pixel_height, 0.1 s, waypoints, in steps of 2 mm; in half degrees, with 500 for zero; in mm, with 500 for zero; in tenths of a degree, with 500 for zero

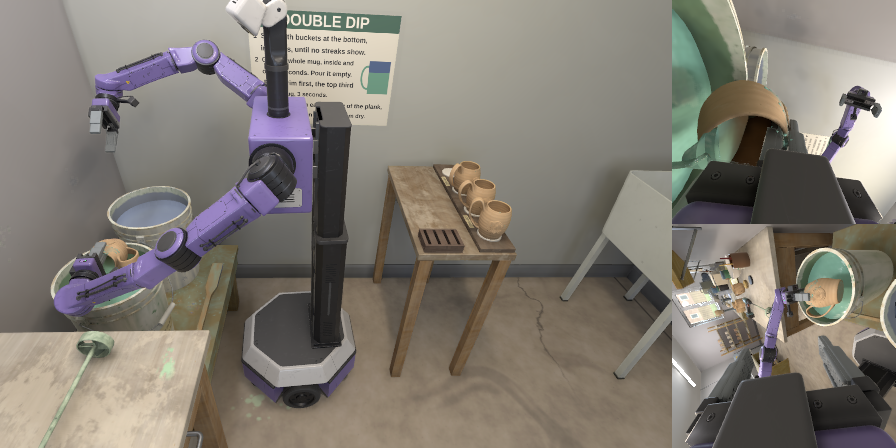R -706 524 1097, 15 53 -83, -9 85 53, 94. L -686 784 877, -16 -2 99, 1 -100 -2, 11. Base. Camera 1629, 3 60 80, 100 -5 0

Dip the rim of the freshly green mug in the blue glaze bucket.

R097140556505501501501 L099241434513500502489 B500500500
